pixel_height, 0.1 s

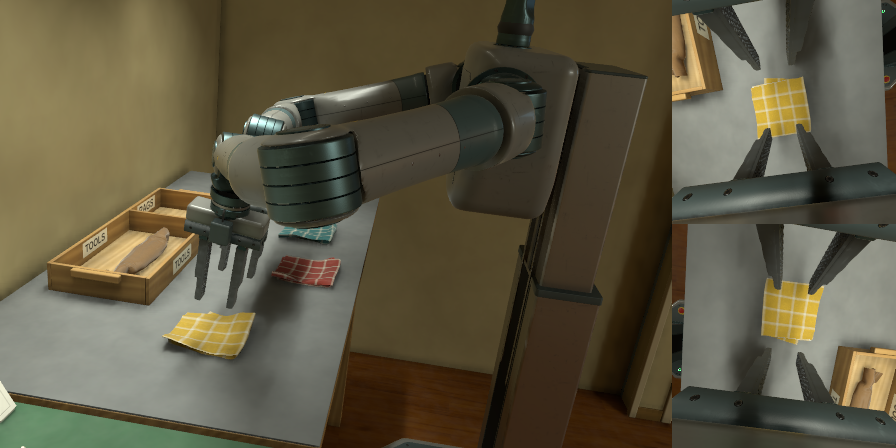R -139 501 1103, -14 99 -7, -98 -13 14, 46. L -158 501 977, -11 99 9, 98 13 -14, 45. Base. Camera 604, 3 34 94, 99 -10 0

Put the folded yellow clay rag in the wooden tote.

R251285088498500500500 L234313089501500500500 B500500500
